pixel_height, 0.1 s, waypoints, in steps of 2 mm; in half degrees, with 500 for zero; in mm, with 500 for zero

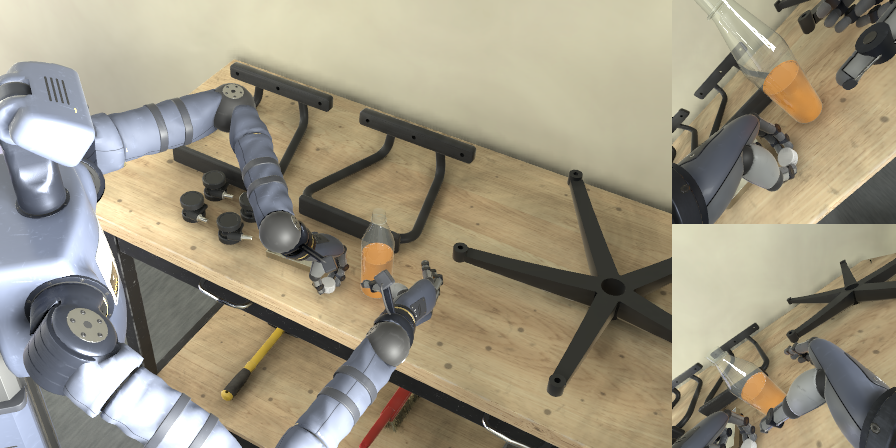R 108 1204 1177, -34 38 86, 93 0 37, 96, tips 15 -12 123, 21 106 124, 4 106 125, -13 107 122, -28 104 102. L -19 1295 1248, 0 100 0, -68 0 -73, 20, tips 15 -27 124, 24 -62 126, 6 -63 125, -10 -40 62, -21 -39 56. Camera 2211, 0 67 74, 100 0 0

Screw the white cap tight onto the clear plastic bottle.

R395274502t500504501i500496501m500496500r500495500l500497502 L327280460500500500485t505465485i497519493m500517492r500500497l500500499
